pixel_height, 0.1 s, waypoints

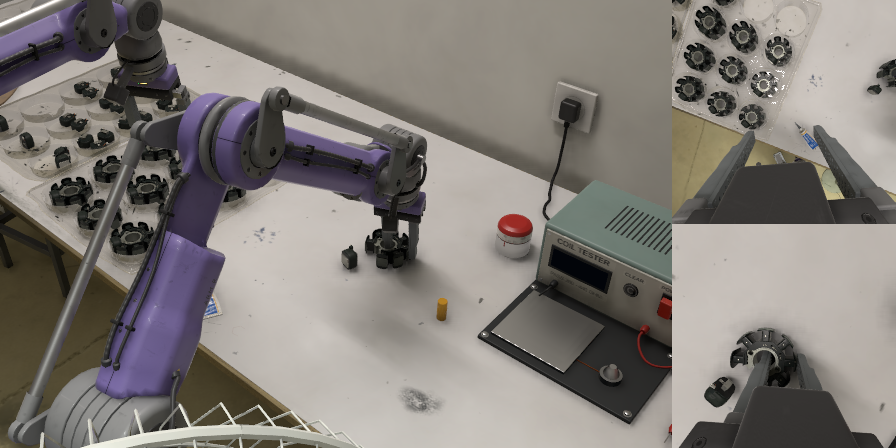R 100 902 1090, 6 98 17, 95 0 -33, 33. L -285 667 1093, 5 98 17, 97 0 -26, 80. Camera 923, -1 61 79, 100 2 0

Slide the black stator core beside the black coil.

R400248021500500500510 L204165215511522495500
